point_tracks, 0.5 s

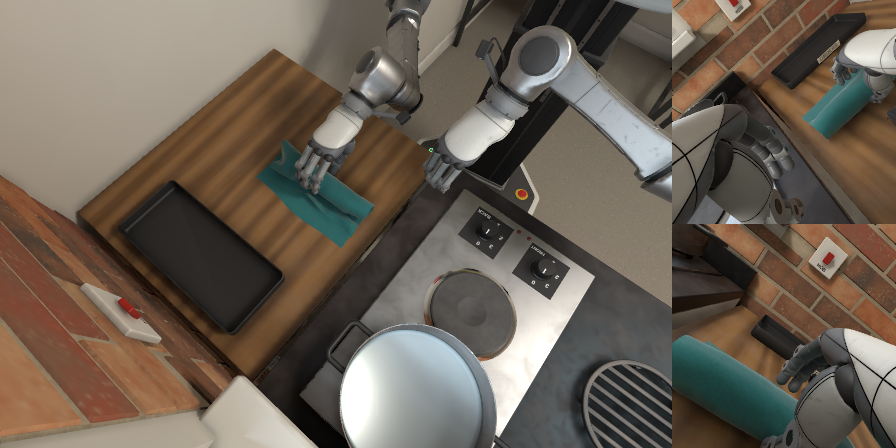R -25 -96 824, -26 63 74, -60 49 -63, 57, tips 13 14 134, 25 87 135, 7 88 135, -12 88 131. L 199 -102 717, 0 38 92, 76 -60 25, 30, tips 15 -27 134, 25 -74 135, 6 -74 135, -11 -75 132. Base. Camera 1620, 0 -39 -92
0: (338.1, 132.1, 0.736)
1: (334.0, 170.1, 0.848)
2: (311.2, 185.3, 0.800)
3: (0.013, 0.014, 0.134)
4: (0.025, 0.087, 0.135)
5: (0.007, 0.088, 0.135)
6: (-0.012, 0.088, 0.131)
10: (463.2, 127.1, 0.607)
11: (452.9, 159.5, 0.724)
12: (433.8, 174.8, 0.711)
13: (0.015, -0.027, 0.134)
14: (0.025, -0.074, 0.135)
15: (0.006, -0.074, 0.135)
16: (-0.011, -0.075, 0.132)
base: (0.000, 0.000, 0.000)

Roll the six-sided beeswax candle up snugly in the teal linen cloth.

0: (341.7, 132.9, 0.745)
1: (334.7, 172.7, 0.854)
2: (313.0, 186.5, 0.801)
3: (0.012, 0.014, 0.134)
6: (-0.012, 0.087, 0.131)
10: (462.7, 128.7, 0.607)
11: (452.5, 160.7, 0.724)
12: (433.4, 176.1, 0.712)
13: (0.015, -0.026, 0.134)
